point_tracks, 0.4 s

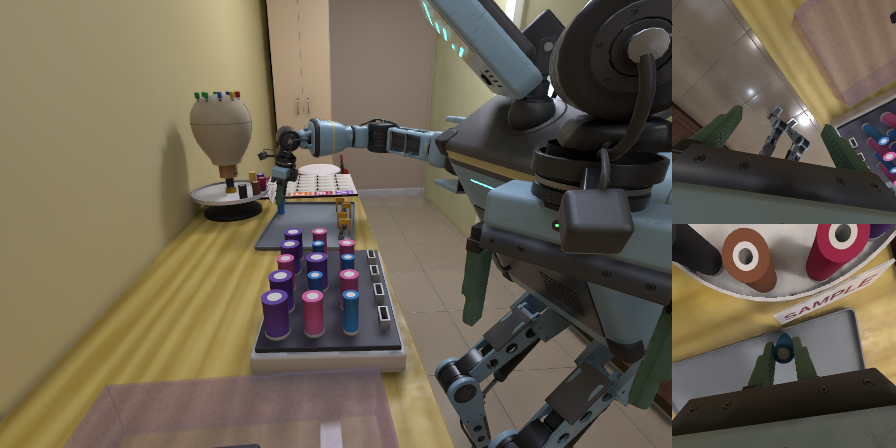R -188 -81 1151, -18 90 40, 15 -38 91, 24. L 169 95 273, 2 93 37, -69 -26 68, 110. Base. Camera 414, -2 -93 -38
0: (283.6, 164.7, 1.102)
1: (277.5, 201.1, 1.130)
2: (281.4, 197.0, 1.171)
10: (583.0, 198.5, 0.228)
11: (467.9, 306.4, 0.317)
12: (651.6, 388.9, 0.229)
base: (0.000, 0.000, 0.000)

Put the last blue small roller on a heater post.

0: (282.8, 143.5, 1.070)
1: (276.6, 181.3, 1.100)
2: (280.3, 178.0, 1.137)
10: (583.2, 198.5, 0.228)
11: (468.0, 306.4, 0.317)
12: (651.7, 389.0, 0.229)
